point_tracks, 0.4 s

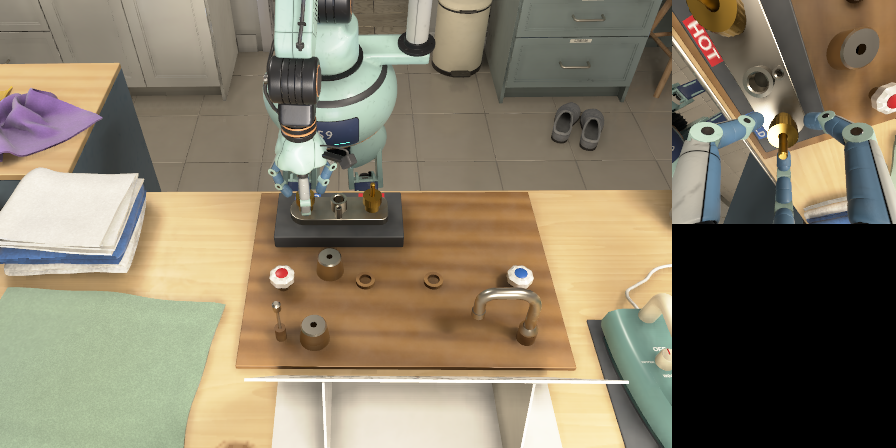R -58 -52 1134, 2 68 74, -81 44 -38, 52, tips 0 -34 146, 29 17 146, -30 17 146. Base. Camera 1738, -3 -68 -73
0: (299.4, 144.6, 1.046)
1: (319.7, 186.6, 1.148)
2: (287.2, 203.1, 1.121)
3: (0.000, -0.034, 0.146)
4: (0.029, 0.017, 0.146)
5: (-0.030, 0.017, 0.146)
base: (0.000, 0.000, 0.000)

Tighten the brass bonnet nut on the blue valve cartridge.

0: (299.5, 144.8, 1.046)
1: (306.2, 181.3, 1.159)
2: (301.0, 209.0, 1.110)
4: (0.030, 0.017, 0.146)
